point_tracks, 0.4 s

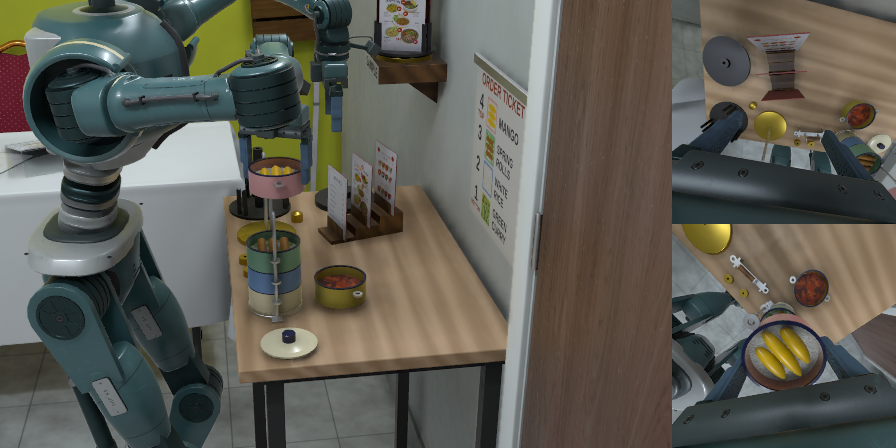R -102 -87 1557, 1 91 41, 95 12 -29, 95. L -5 -216 1830, 1 92 40, 11 40 -91, 110. Base. Camera 812, -1 -91 -41
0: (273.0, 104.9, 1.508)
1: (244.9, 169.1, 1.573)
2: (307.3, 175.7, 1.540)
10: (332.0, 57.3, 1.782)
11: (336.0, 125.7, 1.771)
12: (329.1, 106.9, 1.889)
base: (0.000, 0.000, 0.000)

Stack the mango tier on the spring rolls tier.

0: (267.9, 108.3, 1.511)
1: (241.8, 171.9, 1.576)
2: (299.4, 178.9, 1.544)
10: (331.9, 57.2, 1.781)
11: (336.0, 125.6, 1.770)
12: (329.1, 106.8, 1.889)
